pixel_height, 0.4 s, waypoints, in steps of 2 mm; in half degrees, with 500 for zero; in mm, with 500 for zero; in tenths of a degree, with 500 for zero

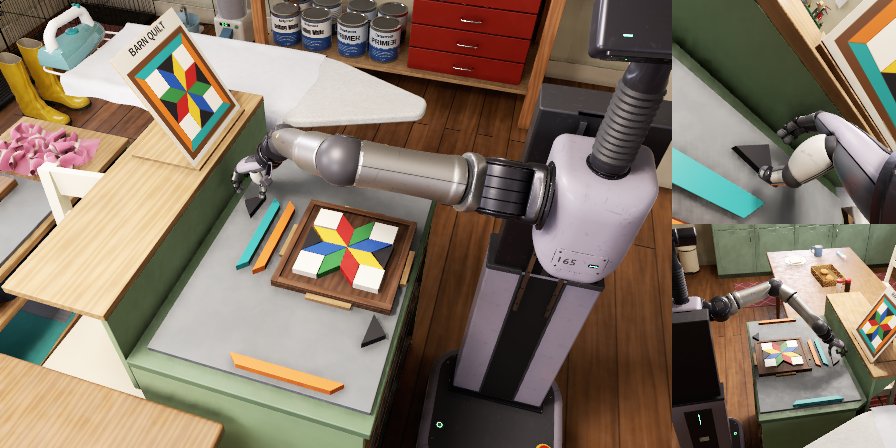R -205 933 1022, 0 100 0, -91 0 43, 45, tips 13 10 104, 20 68 105, 5 68 105, -8 34 56. Base. Camera 1846, 0 71 70, 100 0 0

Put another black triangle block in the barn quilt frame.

R251201440500500500499t500500500i500499500m500500500r500499499 B500500500
